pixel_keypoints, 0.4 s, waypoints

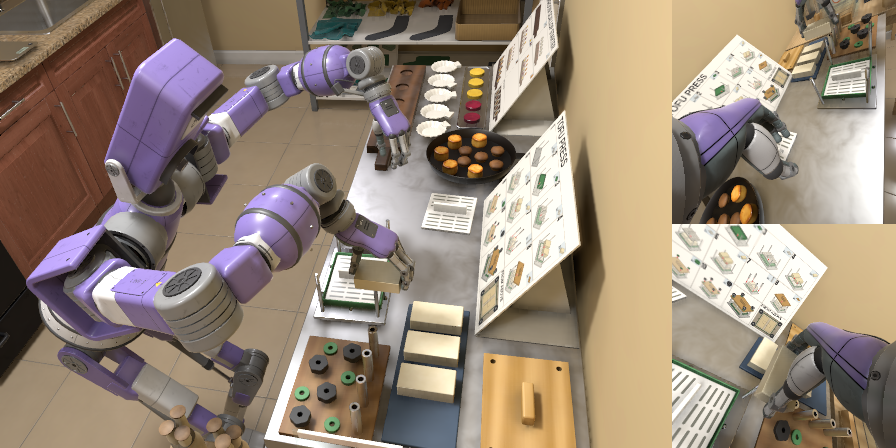R 81 88 1081, 11 76 64, 96 9 -27, 86, tips 15 -4 125, 20 99 126, 4 96 126, -13 99 122. L 127 -158 1370, 10 75 65, -52 -52 68, 42, tips 15 -18 125, 24 -75 126, 6 -76 125, -10 -40 66. Base. Camera 936, -10 -75 -65

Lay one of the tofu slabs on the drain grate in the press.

R523464587506530577549536585t499506501i501497501m500496500r500499501 L551332500544389502561408498t500501500i500500500m500500500r500500500
